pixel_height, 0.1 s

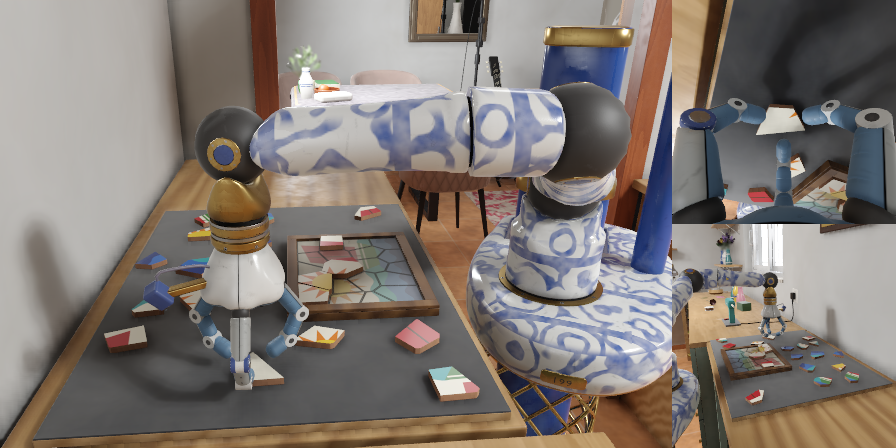R -99 379 525, 0 100 0, -5 0 100, 44, tips 0 -30 133, 26 15 132, -26 15 133. Base. Camera 407, 0 37 93, 100 0 0

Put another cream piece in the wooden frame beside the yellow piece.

R249366023500500500501t500500500i500500500m501500500
